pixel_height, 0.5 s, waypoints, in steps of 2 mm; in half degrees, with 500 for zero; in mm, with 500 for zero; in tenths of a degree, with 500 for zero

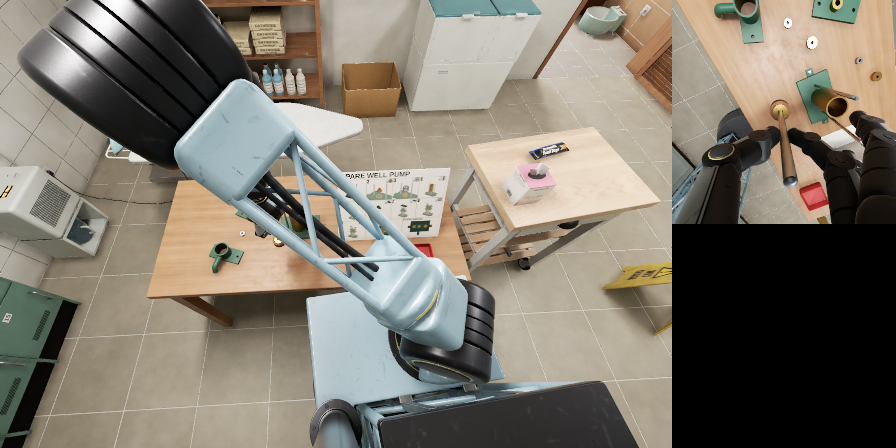R -206 813 459, 3 100 7, 39 -7 92, 6, tips 0 -16 175, 30 94 176, 0 13 178, -30 94 176. Base. Camera 1880, 0 87 49, 100 0 0

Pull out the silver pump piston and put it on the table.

R263250484500527500494t500514494i500500500m500478490r500500500 B500500500
